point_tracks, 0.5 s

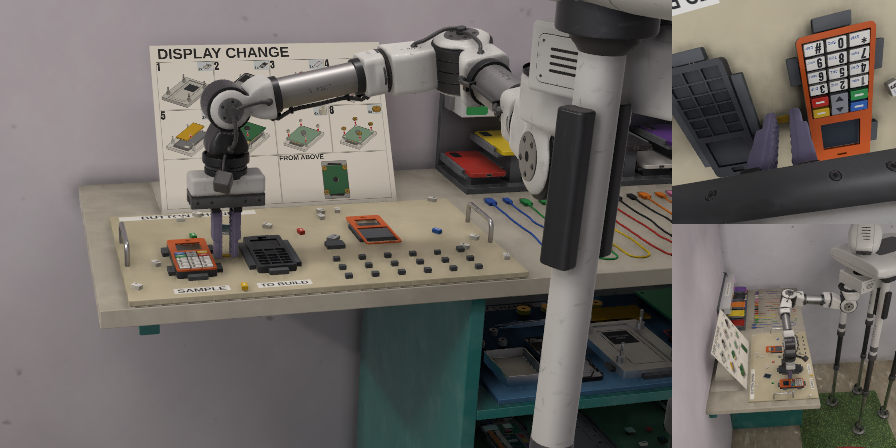R -168 38 1704, -3 94 33, -96 6 -27, 13. Base. Camera 633, 3 -94 -33
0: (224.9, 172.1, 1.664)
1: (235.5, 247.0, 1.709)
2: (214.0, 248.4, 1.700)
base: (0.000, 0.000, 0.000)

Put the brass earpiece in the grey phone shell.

0: (252.2, 151.0, 1.705)
1: (261.1, 224.7, 1.748)
2: (242.9, 225.9, 1.741)
